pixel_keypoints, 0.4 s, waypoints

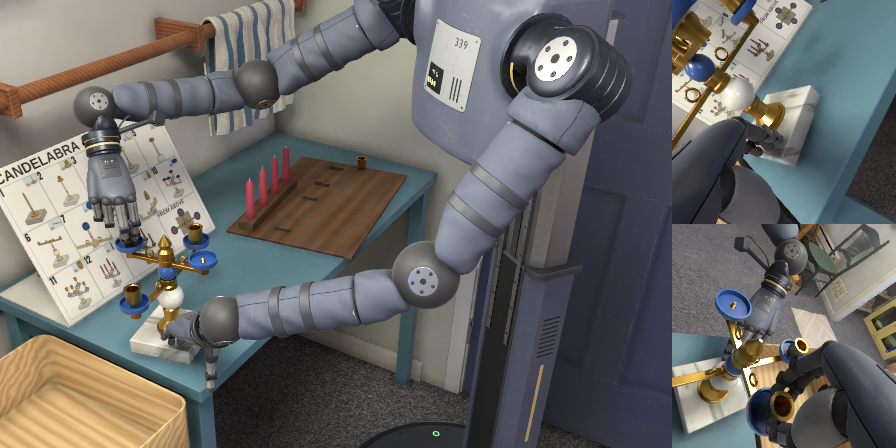R -370 12 1299, -3 86 50, 40 47 -79, 20, tips 14 29 124, 24 64 126, 6 63 125, -10 40 63, -21 39 57. L -241 239 1282, -19 81 56, 48 57 -66, 96, tips 15 12 123, 21 -106 124, 4 -107 125, -13 -107 122, -28 -104 102. Base. Camera 882, 3 -87 -49

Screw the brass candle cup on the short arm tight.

R284417501297504495288513504t502514496i499491498m500495498r500500496l500500497 L368626500374737501352671498t500500500i500501500m500500500 B500500500
